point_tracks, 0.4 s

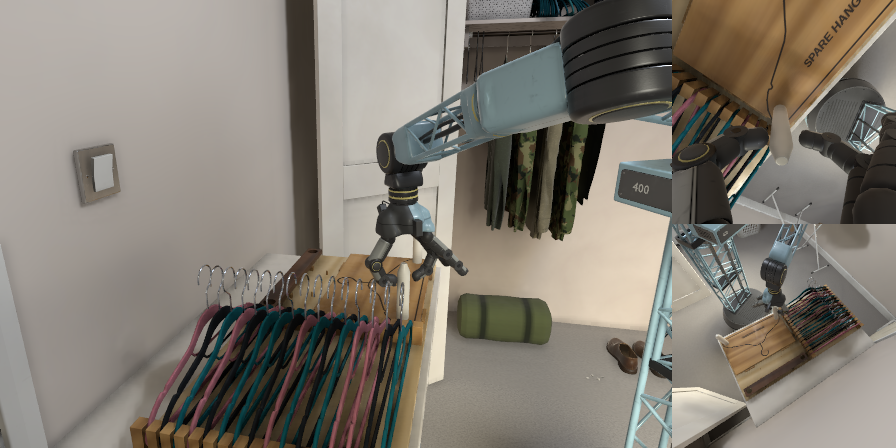R 147 122 1024, 6 95 30, 94 -16 32, 36, tips 0 -31 158, 30 123 158, 0 29 160, -30 124 158. Base. Camera 541, -1 -96 -30
0: (402.9, 226.7, 0.988)
1: (392.0, 282.7, 1.015)
2: (415.4, 277.5, 1.033)
3: (0.000, -0.031, 0.158)
4: (0.030, 0.123, 0.158)
5: (0.000, 0.029, 0.160)
6: (-0.030, 0.124, 0.158)
base: (0.000, 0.000, 0.000)

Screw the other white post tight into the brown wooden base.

0: (403.4, 226.9, 0.986)
1: (398.0, 284.9, 1.003)
2: (408.4, 274.5, 1.048)
4: (0.030, 0.124, 0.158)
6: (-0.030, 0.126, 0.156)
